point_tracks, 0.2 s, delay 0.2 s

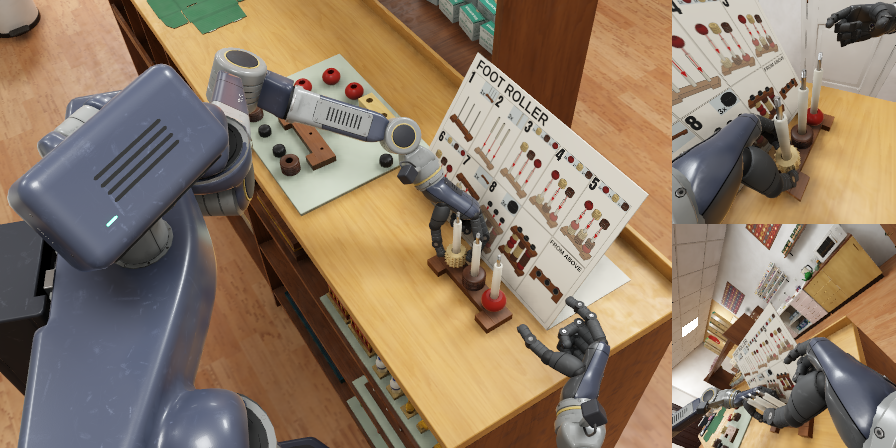R 318 140 1069, -49 -65 59, 87 -44 24, 50, tips 15 3 124, 15 91 125, 6 44 75, -10 40 66, -21 39 60. L 219 51 1315, -1 93 37, -98 -9 19, 37, tips 15 -22 124, 24 -73 125, 6 -74 125, -10 -43 56, -22 -42 51. Base. Camera 1972, -10 -62 -78
0: (605.8, 379.6, 0.999)
1: (530.0, 328.1, 1.061)
2: (567.2, 306.3, 1.078)
3: (0.015, 0.003, 0.124)
4: (0.015, 0.091, 0.125)
5: (0.006, 0.044, 0.075)
6: (-0.010, 0.040, 0.066)
7: (-0.021, 0.039, 0.060)
10: (459.2, 188.7, 1.270)
11: (438.9, 249.2, 1.320)
12: (470.1, 252.0, 1.309)
13: (0.015, -0.022, 0.124)
14: (0.024, -0.073, 0.125)
15: (0.006, -0.074, 0.125)
16: (-0.010, -0.043, 0.056)
17: (-0.022, -0.042, 0.051)
base: (0.000, 0.000, 0.000)

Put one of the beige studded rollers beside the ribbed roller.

0: (605.7, 379.5, 0.999)
1: (529.9, 328.1, 1.061)
2: (567.1, 306.2, 1.077)
5: (0.006, 0.043, 0.075)
6: (-0.010, 0.040, 0.067)
7: (-0.021, 0.039, 0.059)
10: (459.1, 191.0, 1.275)
11: (437.5, 251.0, 1.326)
12: (471.5, 254.1, 1.314)
13: (0.015, -0.019, 0.124)
14: (0.024, -0.076, 0.125)
15: (0.006, -0.076, 0.125)
16: (-0.010, -0.042, 0.056)
17: (-0.021, -0.041, 0.051)
